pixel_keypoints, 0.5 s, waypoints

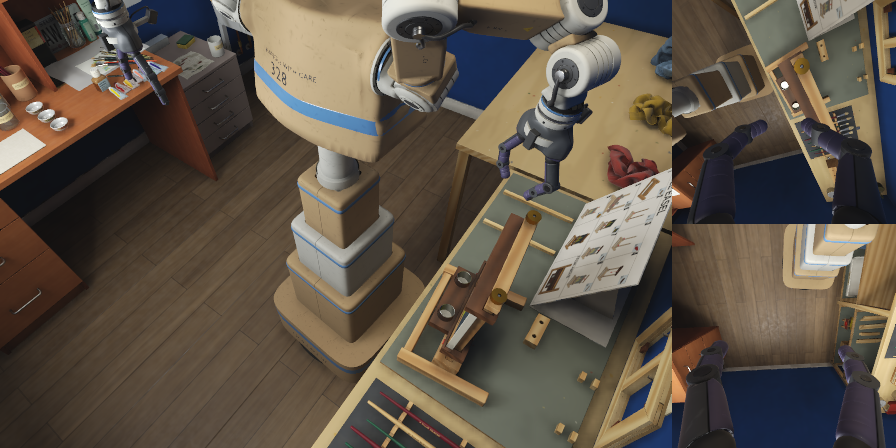R -417 -302 980, 7 61 79, 73 51 -46, 126, tips 0 -74 146, 0 74 147. L 319 -73 785, -3 57 82, 52 71 -48, 39, tips 0 28 146, 0 -27 147. Base. Camera 1100, -6 -61 -79

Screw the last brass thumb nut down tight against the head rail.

R286216500293275500328312500 L708359497692454496666418499t500500500i500499500 B500500500
